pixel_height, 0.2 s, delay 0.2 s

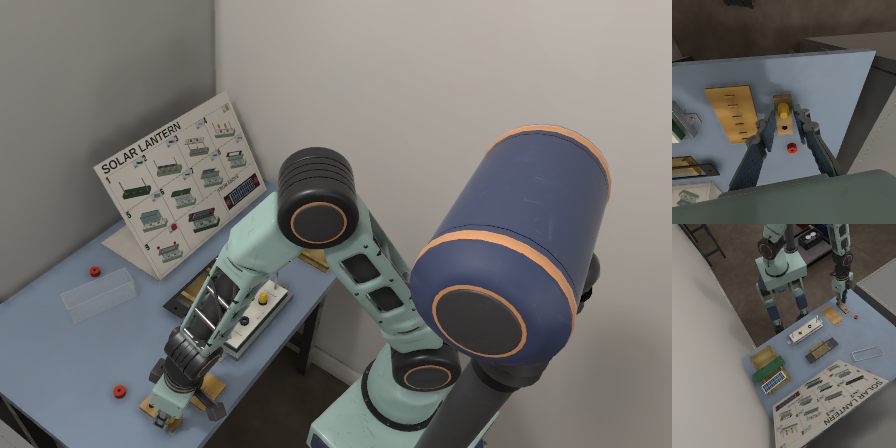R -176 984 441, -23 97 8, -33 0 -94, 32. Base. Camera 1025, 11 70 71, 99 -15 0

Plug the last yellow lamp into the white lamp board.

R168411038500500500500
